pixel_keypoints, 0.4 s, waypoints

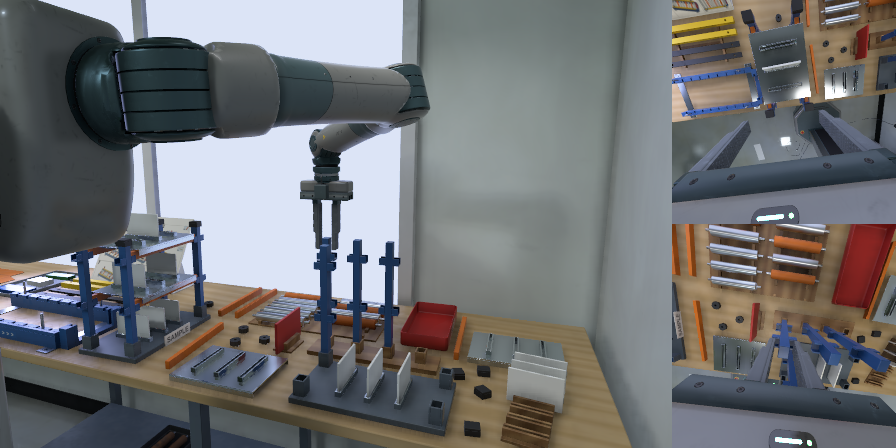R -24 53 1179, 0 99 17, 94 6 -34, 33. L -595 -158 1151, 1 99 16, 94 5 -35, 128. Base. Camera 1342, 0 -99 -17

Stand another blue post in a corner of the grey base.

R490463500487531495494531505 L262334500 B500500500
